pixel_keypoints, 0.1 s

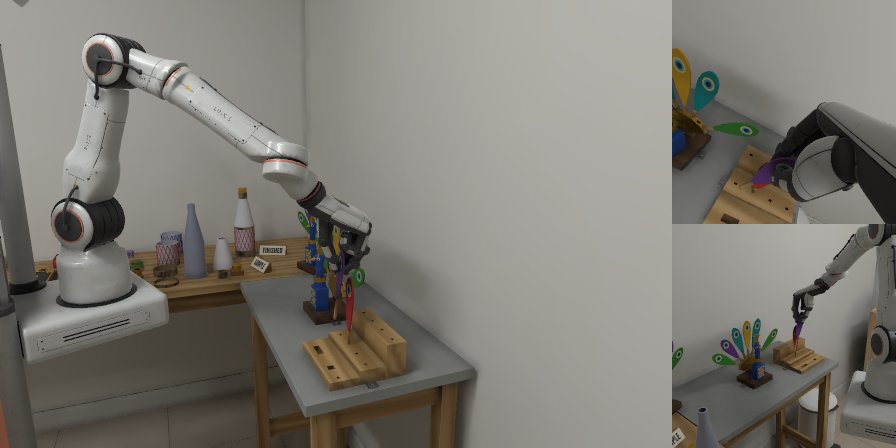R 12 94 1081, -3 92 39, 94 -12 33, 0, tips 21 56 176, 33 77 178, 9 74 178, -15 60 79, -31 59 72. Base. Camera 578, 0 -97 -23

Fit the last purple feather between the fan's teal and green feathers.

R505481533497547541505546541t502519493i498492497m500490495r500500500l501500500 B500500500
